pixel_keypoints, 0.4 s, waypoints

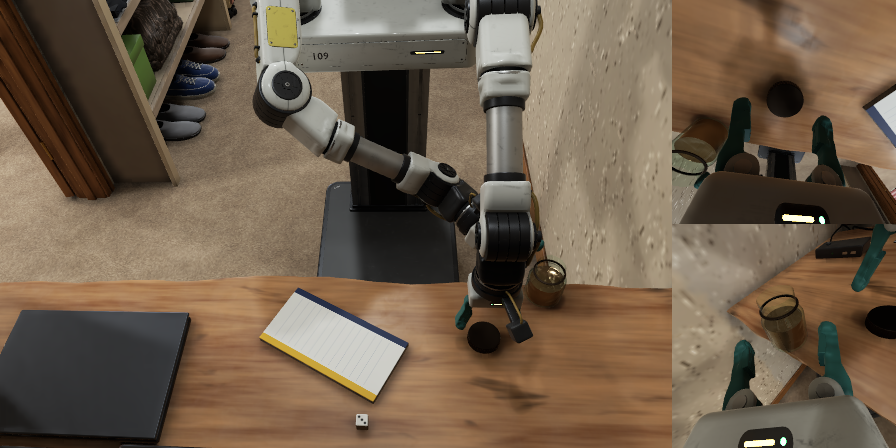R 310 58 961, 67 67 -34, -74 55 -38, 72. L 236 149 882, 8 69 72, -99 -1 12, 69. Camera 1590, -9 -64 -76

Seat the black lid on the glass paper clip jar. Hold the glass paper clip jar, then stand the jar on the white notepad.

R655513480727561480691613478 L656595541622662536673665537
